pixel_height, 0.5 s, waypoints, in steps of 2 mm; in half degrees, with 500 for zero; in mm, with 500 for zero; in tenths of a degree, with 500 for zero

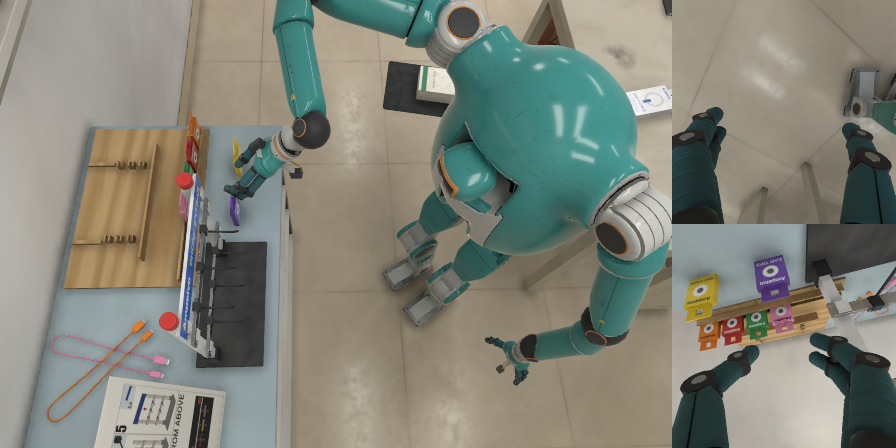R -192 929 514, -71 71 -4, -8 -14 -99, 55, tips 0 -36 146, 12 36 146, -12 36 147. L 572 1565 213, -1 100 0, -55 0 84, 126, tips 0 75 145, 12 -74 147, -12 -74 147. Base. Camera 1916, 2 92 40, 100 -3 0

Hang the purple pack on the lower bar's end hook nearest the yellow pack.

R237192449500501501500t500500500i500500500m500500499 L503359176 B500500500
